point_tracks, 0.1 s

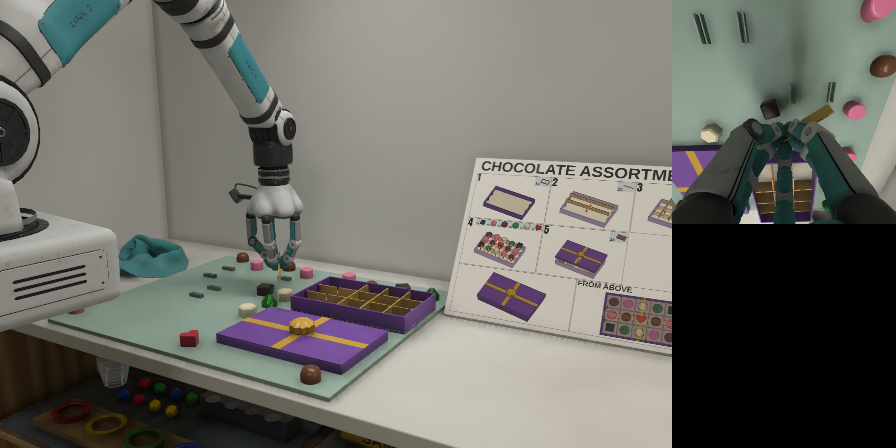R -114 69 1219, 1 98 22, 100 -2 5, 9, tips 0 -11 146, 10 -3 147, 8 11 147, -7 11 147, -9 -2 150. Base. Camera 401, -1 -98 -21
0: (273.7, 197.7, 1.193)
1: (268.3, 259.4, 1.219)
2: (283.5, 258.9, 1.220)
3: (0.000, -0.011, 0.146)
4: (0.010, -0.003, 0.147)
5: (0.008, 0.011, 0.147)
6: (-0.007, 0.011, 0.147)
7: (-0.009, -0.002, 0.150)
base: (0.000, 0.000, 0.000)

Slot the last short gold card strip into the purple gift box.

0: (296.2, 200.3, 1.163)
1: (292.9, 263.1, 1.191)
2: (303.0, 263.7, 1.186)
3: (0.000, -0.007, 0.145)
4: (0.005, 0.000, 0.144)
5: (0.005, 0.006, 0.144)
6: (-0.004, 0.006, 0.144)
7: (-0.002, 0.003, 0.146)
